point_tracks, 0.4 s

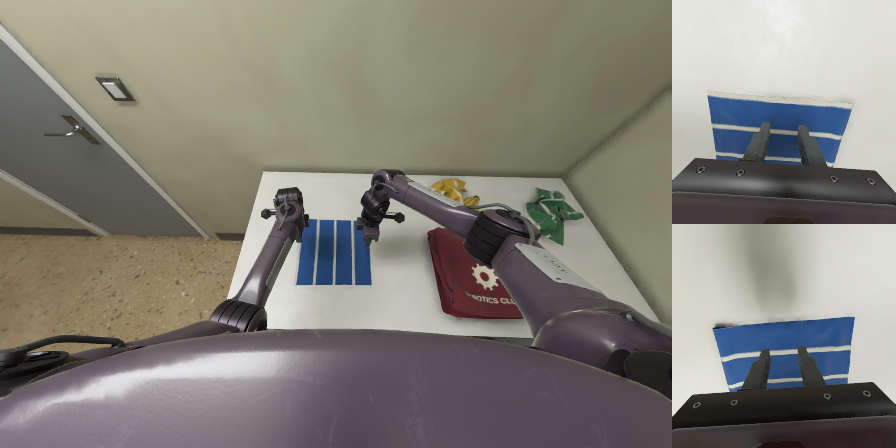R 115 51 827, 1 54 84, -1 84 -54, 36. L -135 39 833, 0 53 85, 1 -85 53, 36. Base. Head 0 57. Camera 1635, 0 -54 -84
0: (370.3, 218.8, 0.726)
1: (365.7, 230.3, 0.842)
2: (366.6, 243.6, 0.812)
10: (293.4, 215.3, 0.731)
11: (299.3, 227.0, 0.847)
12: (297.8, 240.2, 0.818)
base: (0.000, 0.000, 0.000)
head: (0.001, 1.001)

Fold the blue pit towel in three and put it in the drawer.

0: (369.7, 221.5, 0.739)
1: (365.3, 232.6, 0.855)
2: (366.2, 245.7, 0.825)
10: (294.2, 218.0, 0.746)
11: (299.9, 229.2, 0.862)
12: (298.4, 242.2, 0.832)
